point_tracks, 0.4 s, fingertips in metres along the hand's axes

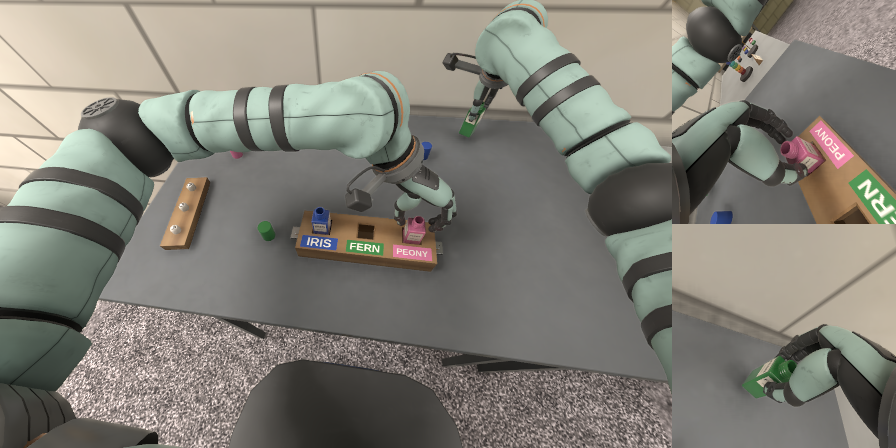R 320 -255 561, 3 53 85, 65 -65 39, 23, tips 13 22 104, 20 58 105, 5 57 105. L 132 -3 398, 3 53 85, -99 -10 10, 36, tips 13 -15 104, 20 -63 105, 6 -64 105. Base. Head 8 45. Camera 421, -3 -53 -85
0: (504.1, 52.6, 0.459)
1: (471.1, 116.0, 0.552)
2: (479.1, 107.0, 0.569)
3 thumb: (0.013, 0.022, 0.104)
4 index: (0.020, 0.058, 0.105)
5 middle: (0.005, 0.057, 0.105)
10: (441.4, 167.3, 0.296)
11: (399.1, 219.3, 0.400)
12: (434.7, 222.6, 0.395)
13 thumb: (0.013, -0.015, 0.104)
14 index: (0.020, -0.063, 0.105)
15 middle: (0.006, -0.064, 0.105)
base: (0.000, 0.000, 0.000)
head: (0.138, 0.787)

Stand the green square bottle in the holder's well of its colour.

0: (500.5, 41.7, 0.399)
1: (466.9, 113.5, 0.495)
2: (470.2, 106.1, 0.507)
3 thumb: (0.014, 0.037, 0.100)
4 index: (0.019, 0.050, 0.103)
5 middle: (0.005, 0.050, 0.102)
10: (397.4, 130.8, 0.263)
11: (363.7, 197.7, 0.368)
12: (401.9, 201.1, 0.362)
14 index: (0.020, -0.064, 0.105)
base: (0.000, 0.000, 0.001)
